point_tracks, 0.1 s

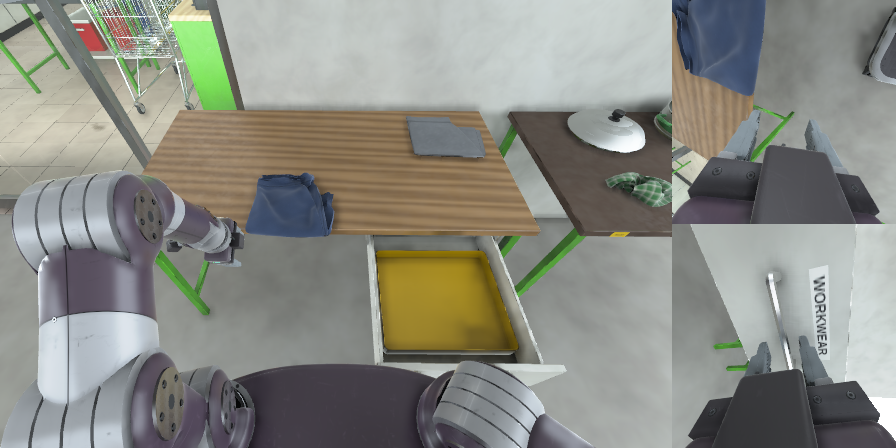R 356 453 792, 0 -66 75, 1 -75 -66, 42. L -254 63 763, 1 26 97, 0 97 -26, 66. Base. Head 0 52. Camera 975, 0 -62 -78
0: (487.8, 451.9, 0.702)
1: (466.9, 399.8, 0.812)
2: (474.3, 391.1, 0.771)
10: (216.2, 237.7, 0.647)
11: (233.0, 264.8, 0.752)
12: (236.0, 231.3, 0.774)
base: (0.000, 0.000, 0.000)
head: (-0.001, 0.902)

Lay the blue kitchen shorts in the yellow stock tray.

0: (506.1, 466.0, 0.686)
1: (482.2, 410.9, 0.796)
2: (490.6, 402.7, 0.755)
10: (216.3, 237.7, 0.647)
11: (233.2, 264.8, 0.751)
12: (236.1, 231.4, 0.774)
